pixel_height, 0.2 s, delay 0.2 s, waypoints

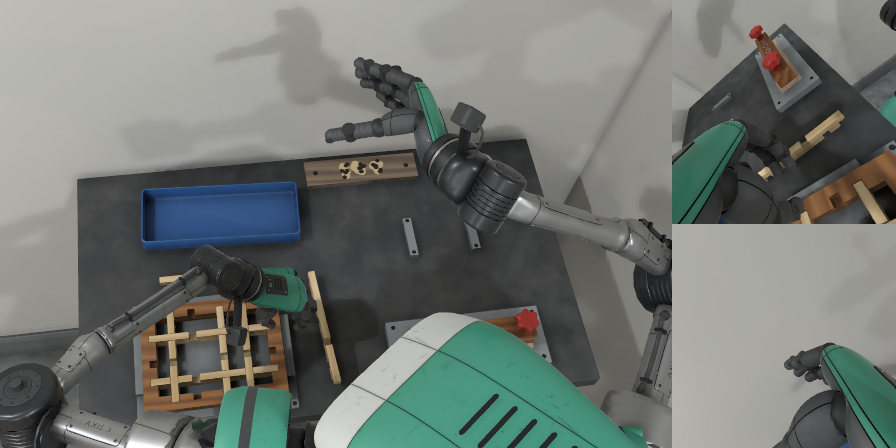R 72 851 659, -92 25 29, 31 7 95, 96, tips 15 -12 123, 21 106 124, 4 106 125, -13 107 122, -28 104 102. L 1 1372 591, -1 100 0, -99 -1 -17, 28, tips 15 -26 125, 24 -68 125, 6 -68 125, -10 -41 62, -22 -40 56. Base. Camera 1459, 6 87 50, 100 -6 0

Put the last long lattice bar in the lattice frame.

R349100608500500500500 L324321056500495498501t500500500i500500500m500500500r500500504l500501504 B500501500
